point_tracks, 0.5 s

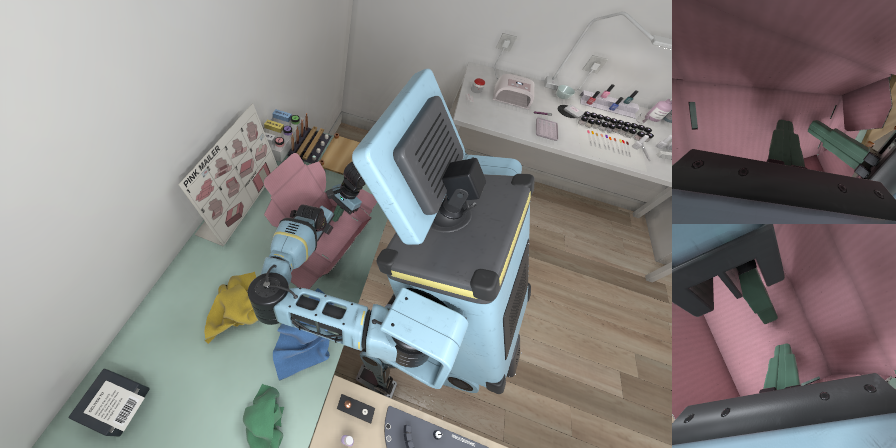R 0 -23 1245, -35 70 63, -69 -64 33, 0. L -35 17 1218, 22 18 96, 54 -84 4, 0. Base. Camera 1037, 8 -56 -82
0: (346.6, 192.9, 1.169)
1: (336.7, 218.5, 1.242)
2: (333.1, 215.1, 1.248)
10: (316.7, 221.4, 1.103)
11: (326.9, 225.2, 1.219)
12: (324.0, 229.8, 1.218)
base: (0.000, 0.000, 0.000)

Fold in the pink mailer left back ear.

0: (337.3, 202.4, 1.153)
1: (335.1, 225.4, 1.241)
2: (330.7, 222.8, 1.247)
10: (290.0, 246.6, 1.035)
11: (305.3, 244.5, 1.149)
12: (302.4, 249.4, 1.151)
